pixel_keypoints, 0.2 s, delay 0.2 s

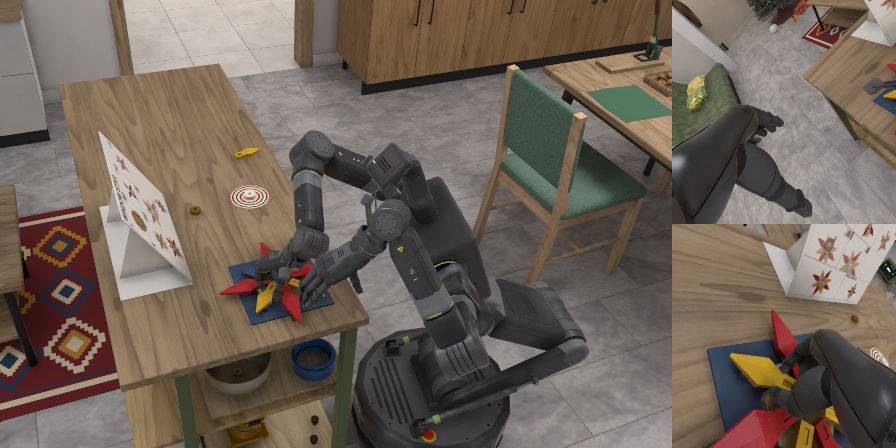R -173 173 1802, -5 77 63, -91 -30 28, 8, tips 16 32 124, 16 64 125, 7 45 63, -10 43 56, -22 42 51. L -9 143 1436, -5 77 63, 98 -10 20, 96, tips 15 12 123, 21 -106 124, 4 -106 125, -13 -107 122, -28 -104 102. Base. Camera 2103, 5 -77 -63

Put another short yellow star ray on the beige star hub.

R433547501437600502431596500t502517494i502483494m500500500r500500500l501499501 L497536500t500500500i500500500m500500500 B500500500
